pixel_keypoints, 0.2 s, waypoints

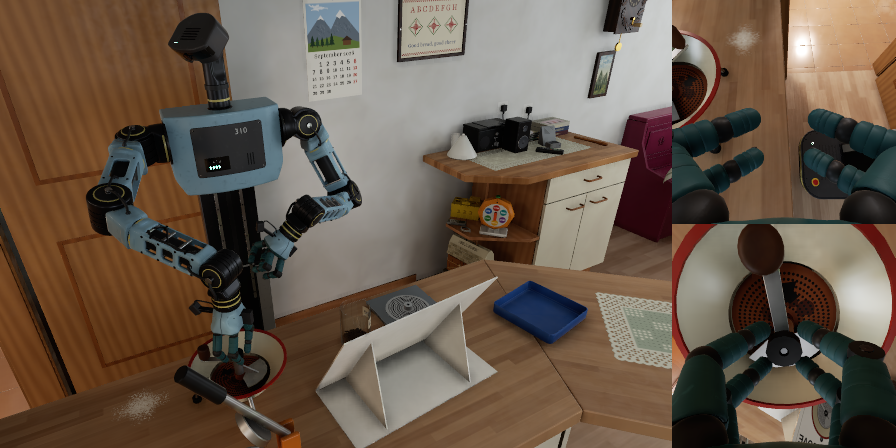R -225 290 1017, 4 89 45, 23 -45 87, 22, tips 18 -19 131, 19 19 131, -19 19 131, -19 -19 131. L -219 131 1206, -66 75 5, -38 -40 83, 32, tips 19 24 109, 19 -24 109, -19 -24 109, -19 24 109. Base. Camera 1765, -4 -89 -45

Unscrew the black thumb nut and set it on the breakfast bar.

R392626500393695508407684493t501499500i500500500m500500500r500500500 L447522500416563503420580497t500500500i500500500m500500500r500500500 B500500500
